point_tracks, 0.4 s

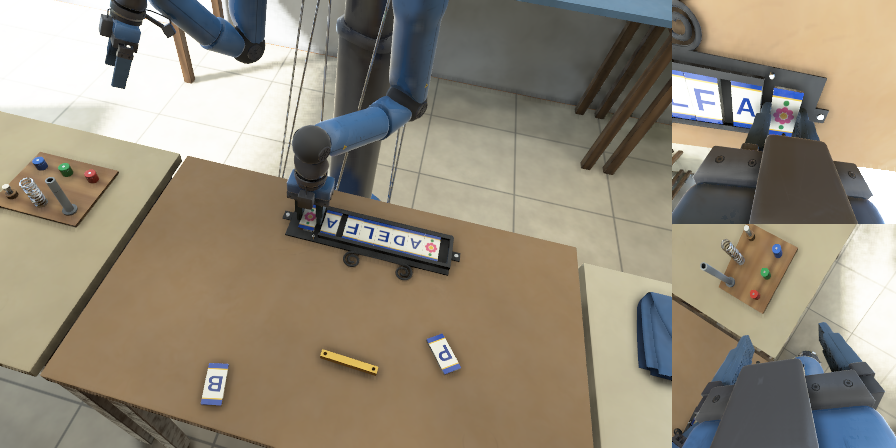R -505 -350 1015, -44 73 52, -44 -68 59, 94. L -60 -20 1040, -6 60 80, -97 -23 11, 36. Base. Camera 843, 6 -60 -80
0: (124.9, 19.2, 0.953)
1: (118.3, 82.4, 0.981)
2: (111.1, 58.4, 1.048)
10: (309.9, 179.6, 0.945)
11: (297.9, 211.6, 1.043)
12: (320.7, 217.1, 1.037)
base: (0.000, 0.000, 0.000)

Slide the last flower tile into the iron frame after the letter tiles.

0: (124.9, 19.2, 0.953)
1: (118.3, 82.3, 0.982)
2: (111.1, 58.4, 1.048)
10: (312.9, 182.0, 0.946)
11: (302.7, 214.2, 1.044)
12: (321.4, 218.7, 1.039)
